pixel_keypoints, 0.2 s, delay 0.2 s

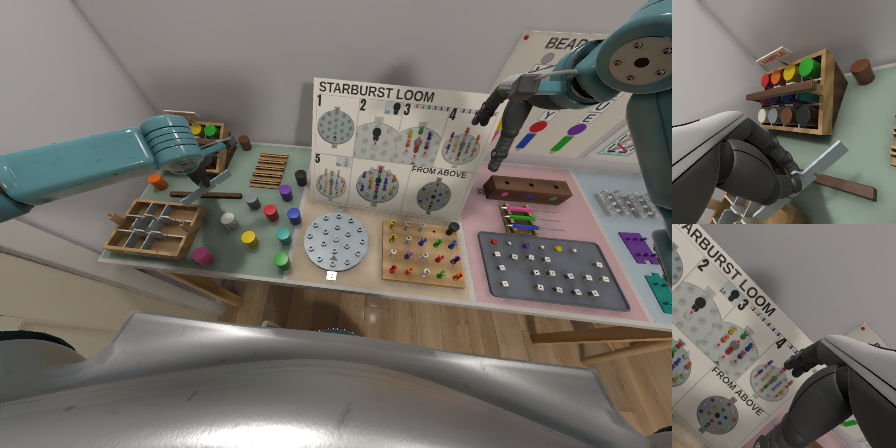R 268 -149 398, 0 50 87, 11 -86 49, 96, tips 15 -12 123, 21 106 124, 4 106 125. L -336 -108 568, -3 48 88, 75 60 -29, 0, tips 16 -40 124, 21 -54 125, 4 -55 125. Base. Camera 532, 0 -50 -87

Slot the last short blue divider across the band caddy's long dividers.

R702262501t500500500 L311403447349460457339454455t501497499i500502499m500501499 B500500500
